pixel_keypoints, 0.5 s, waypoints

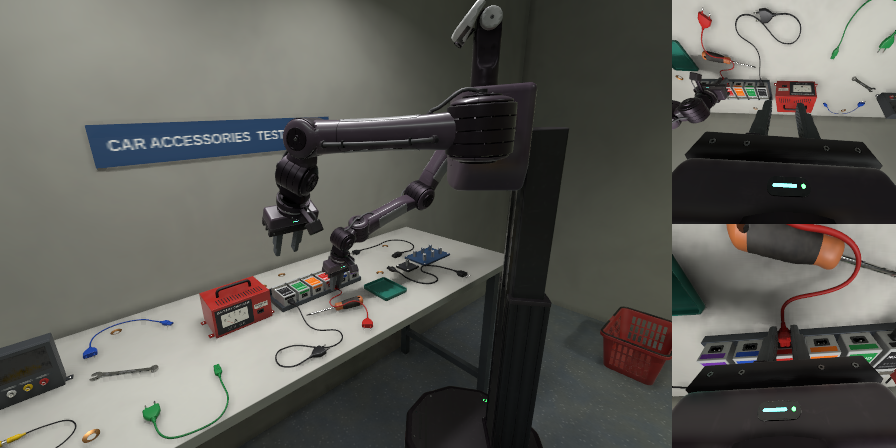R -2 229 1196, -11 85 51, -80 22 -56, 18. L -117 56 759, -20 73 66, -85 20 -48, 34. Base. Camera 610, -5 -95 -29

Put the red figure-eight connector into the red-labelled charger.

R501551506500588502495591509 L455476501 B500500500
